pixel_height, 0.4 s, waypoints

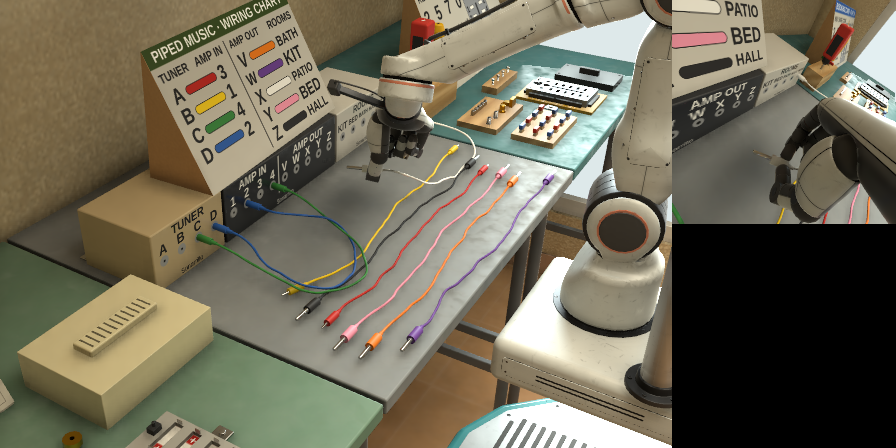R 75 736 1385, -19 98 5, 22 -1 98, 0, tips 24 51 154, 26 80 156, 9 64 89, -15 60 80, -31 59 73. Base. Camera 800, 0 52 85, 100 0 0

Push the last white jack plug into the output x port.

R370172064499533500500t502511495i502489494m500500500r500500500l501500501 B500500500
